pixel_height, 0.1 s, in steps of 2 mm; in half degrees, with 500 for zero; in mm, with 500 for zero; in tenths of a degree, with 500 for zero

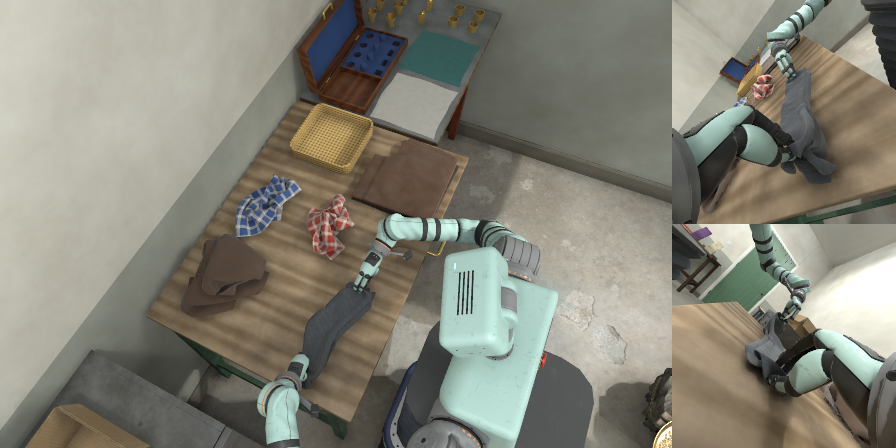R 6 1330 549, -35 81 -47, -49 -58 -65, 9, tips 13 28 104, 17 50 105, 4 49 105. L -146 1266 298, 2 100 9, -21 9 -97, 0, tips 10 -31 105, 18 -41 105, 2 -41 105. Base. Camera 2148, -4 86 50, 100 5 0

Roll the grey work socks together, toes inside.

R360288408500500500495t500502500i500496500m500495500 L304369441t508465480i497523487m503509494 B500500500
